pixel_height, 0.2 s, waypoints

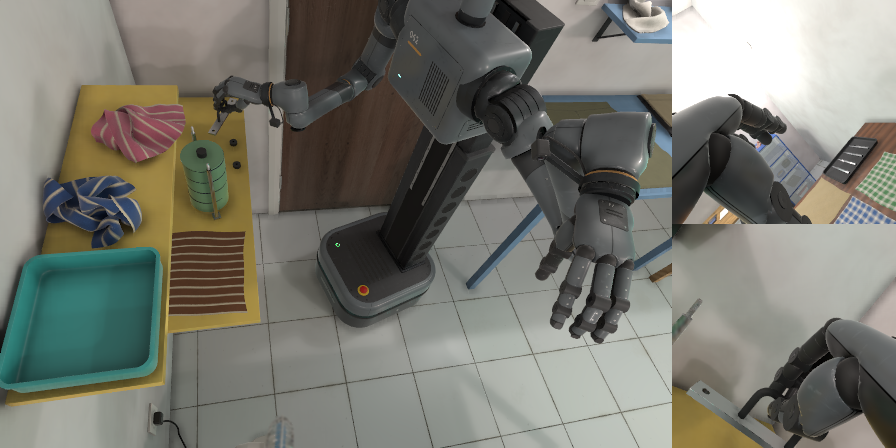R -215 816 928, -62 78 12, -77 -63 12, 2, tips 17 37 123, 24 55 125, 6 55 124, -13 54 120. L 348 447 222, -16 86 -48, 27 50 82, 96, tips 17 13 122, 29 -106 123, 6 -107 125, -18 -107 121. Base. Camera 1026, 11 82 56, 99 -14 0

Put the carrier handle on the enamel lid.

R223106231499484500498t504527488i499482492m500494497r500497499 L554294579 B500500500
